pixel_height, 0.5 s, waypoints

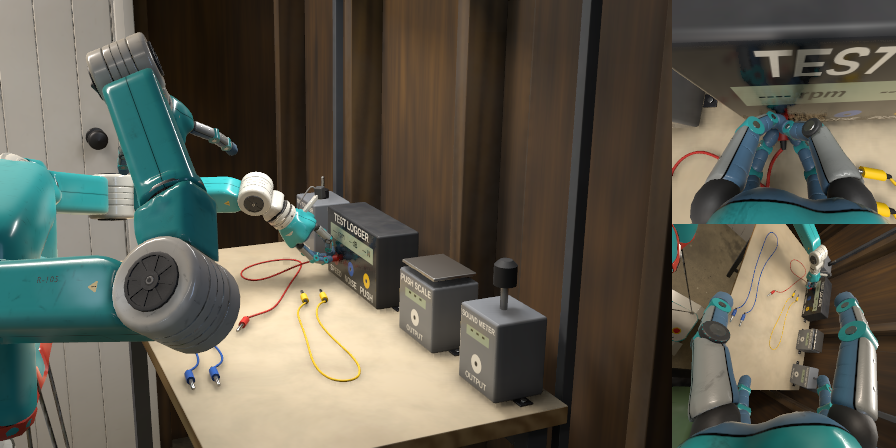R -212 236 1161, 10 62 78, 98 -18 2, 126, tips 0 -73 123, 72 0 123, 0 72 123, -72 0 123. L -15 574 1805, 70 67 25, 69 -52 -51, 2, tips 0 0 119, 6 0 123, 0 -16 122, -13 0 122. Base. Camera 632, 0 27 96, 100 0 0

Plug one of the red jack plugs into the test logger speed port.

R176157396500500500500 L328253057500500500527t500521503i515500500m500494502r489500502 B500500500
